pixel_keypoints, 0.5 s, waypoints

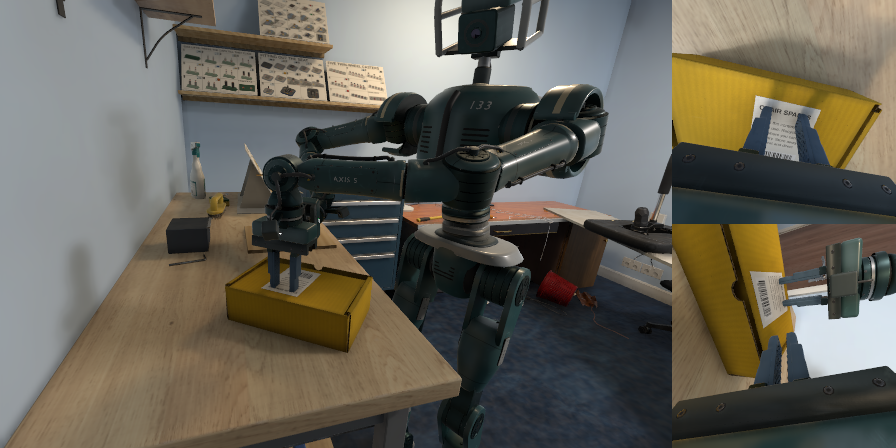R -95 43 756, -27 54 -80, 1 -83 -56, 9. L -99 111 627, -5 95 30, -94 -15 31, 30. Base. Camera 1267, 5 -95 -29

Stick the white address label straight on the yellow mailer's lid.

R427450515421513553419483511 L456496550444577547468584549 B500500500
